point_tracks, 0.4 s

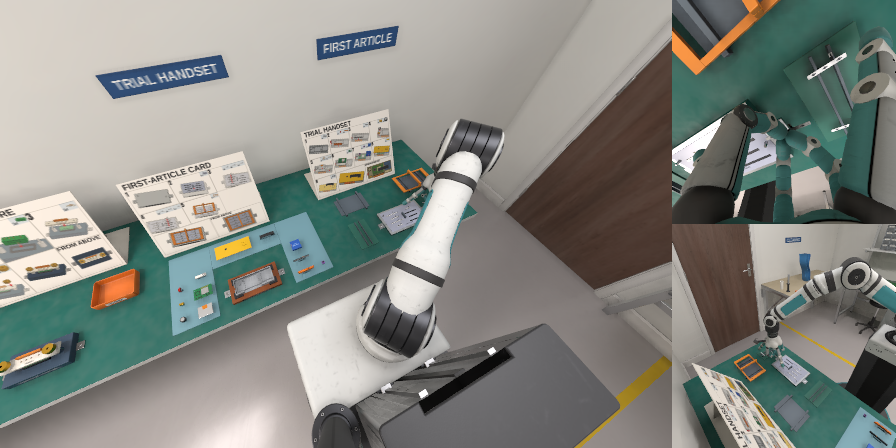R 406 -100 1023, -4 59 80, 47 72 -51, 2, tips 0 -8 133, 106 -34 135, 7 7 133, -7 8 134, -104 -34 137. Base. Camera 817, 0 -57 -82
0: (437.1, 180.5, 0.927)
1: (424.6, 198.9, 1.029)
2: (428.0, 202.3, 1.018)
3: (0.000, -0.008, 0.133)
4: (0.106, -0.034, 0.135)
5: (0.007, 0.007, 0.133)
6: (-0.007, 0.008, 0.134)
7: (-0.104, -0.034, 0.137)
base: (0.000, 0.000, 0.000)

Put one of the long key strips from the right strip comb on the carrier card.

0: (419.8, 188.0, 0.910)
1: (409.2, 206.4, 1.011)
2: (412.1, 209.5, 1.001)
3: (0.000, -0.006, 0.132)
5: (0.004, 0.007, 0.132)
6: (-0.005, 0.006, 0.132)
7: (-0.108, -0.035, 0.133)
